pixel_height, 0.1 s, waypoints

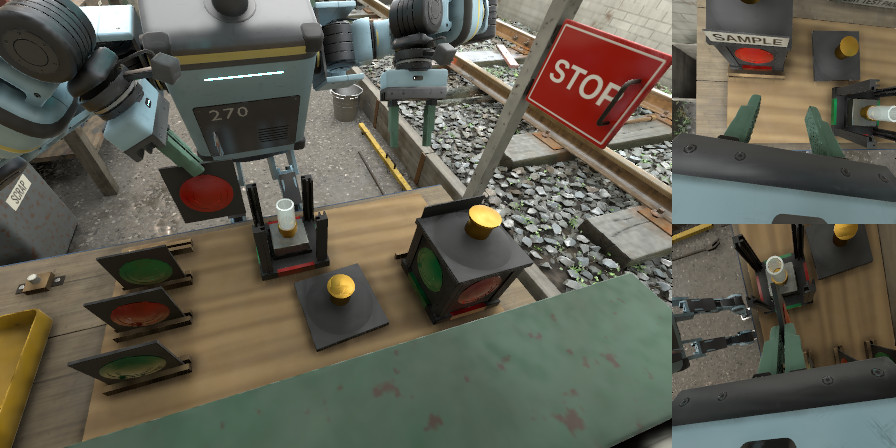R -215 298 396, 41 90 16, 29 4 -96, 4. L 155 317 517, 6 87 -49, -99 0 -12, 55. Base. Camera 578, 3 73 68, 100 -3 0

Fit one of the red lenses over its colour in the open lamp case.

R223158296501500500496 L410139261500501500501 B500500500
